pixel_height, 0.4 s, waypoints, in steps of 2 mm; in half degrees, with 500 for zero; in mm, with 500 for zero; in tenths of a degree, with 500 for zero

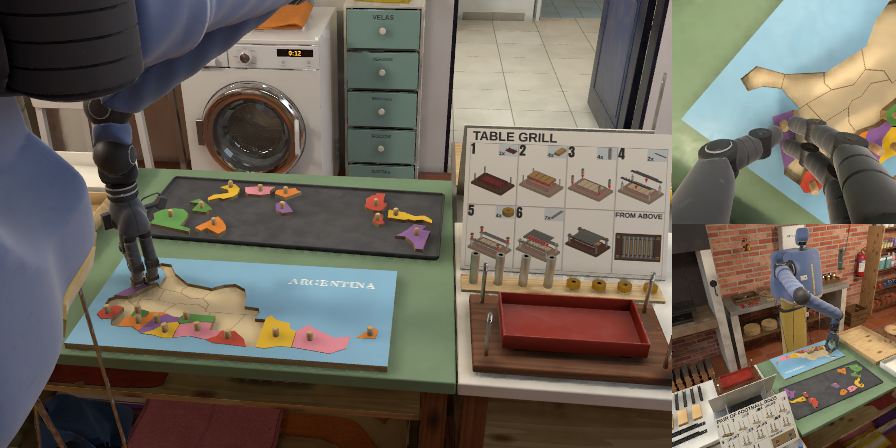R -418 831 1231, 4 100 -6, 56 -7 -83, 2, tips 0 -13 177, 15 14 179, -15 9 177. Base. Camera 1670, -1 50 86, 100 2 0

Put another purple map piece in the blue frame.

R139274420500500500510t500493500i500506500m500507500 B500500500
